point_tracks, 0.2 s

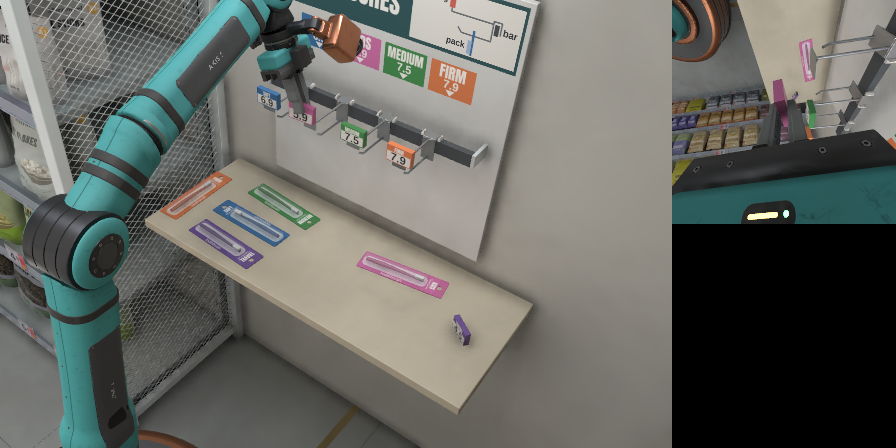R -67 -229 1301, 27 84 47, 52 -54 66, 11. Camera 1111, 4 -76 -65
0: (281.3, 44.4, 1.244)
1: (296.0, 107.8, 1.291)
2: (304.9, 101.0, 1.311)

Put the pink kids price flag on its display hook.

0: (285.9, 35.0, 1.282)
1: (299.2, 97.2, 1.326)
2: (308.0, 91.7, 1.344)
